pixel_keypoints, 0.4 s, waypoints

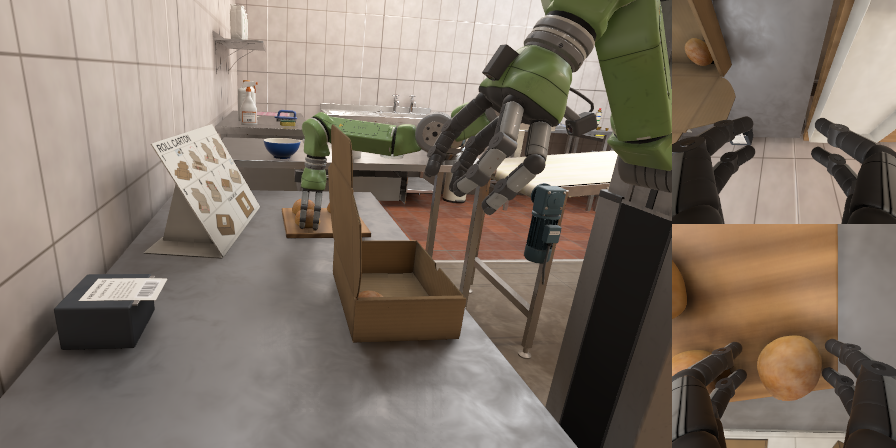R -76 -16 1229, -12 94 32, 2 32 -95, 92, tips 18 -54 146, 18 54 147, -18 54 147, -18 -54 147. L 133 -42 458, -53 82 21, 13 32 -94, 66, tips 19 41 143, 18 -41 143, -18 -41 143, -18 41 143. Base. Camera 404, 5 -94 -33

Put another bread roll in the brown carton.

R477430499474481496472499502t500500500i500500500m500500500r500500500 L691292500639455505607428496t500500500i500500500m500500500r500500500
